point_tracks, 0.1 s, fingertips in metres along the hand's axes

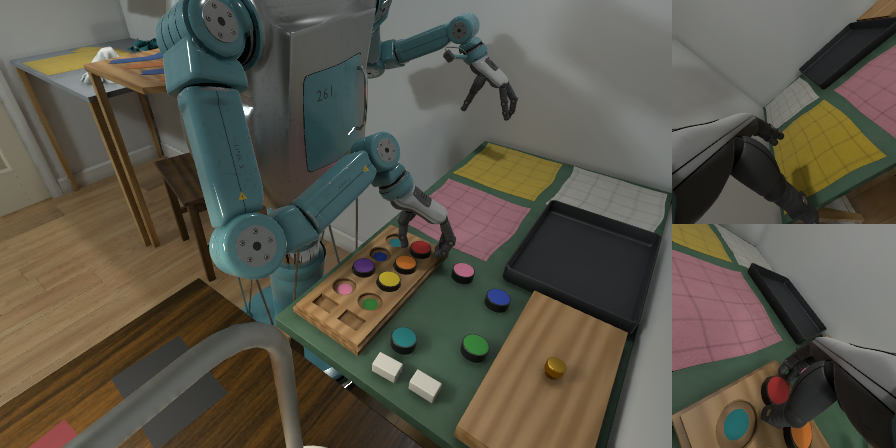R 173 42 798, 0 80 60, 95 18 -24, 51, tips 15 14 125, 21 80 126, 4 80 125. L 411 -310 1084, 0 80 60, -84 -32 43, 96, tips 15 12 123, 21 -106 124, 4 -106 125. Base. Camera 552, -1 -80 -60
0: (428.9, 193.7, 0.727)
1: (403.1, 240.6, 0.807)
2: (438.6, 247.4, 0.790)
3 thumb: (0.015, 0.014, 0.125)
4 index: (0.021, 0.080, 0.126)
5 middle: (0.004, 0.080, 0.125)
10: (495.1, 64.7, 1.012)
11: (463.8, 106.1, 1.109)
12: (506.3, 114.4, 1.059)
13 thumb: (0.015, 0.012, 0.123)
14 index: (0.021, -0.106, 0.124)
15 middle: (0.004, -0.106, 0.125)
base: (0.000, 0.000, 0.000)

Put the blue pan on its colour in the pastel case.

0: (429.2, 191.4, 0.724)
1: (403.0, 238.7, 0.804)
2: (439.2, 245.5, 0.787)
4 index: (0.021, 0.081, 0.126)
